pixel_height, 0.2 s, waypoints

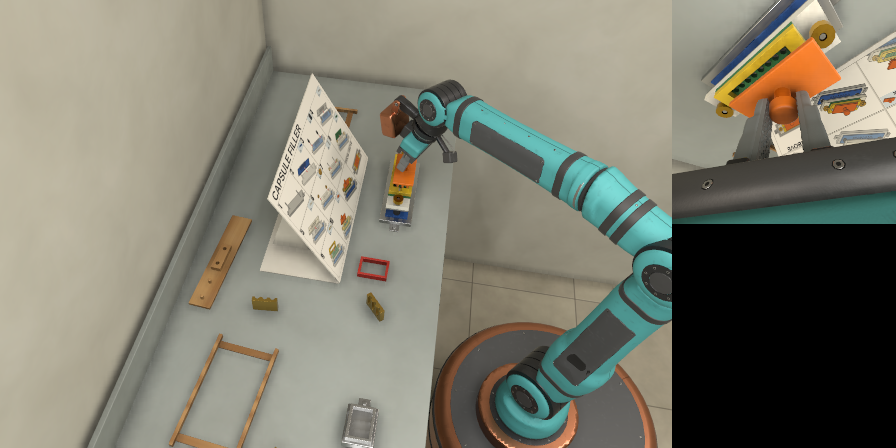R 175 1042 1054, -24 95 18, -62 -1 -79, 25. Base. Camera 1185, 0 77 64, 100 -1 0

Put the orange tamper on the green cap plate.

R404157127501500500490 B500500500
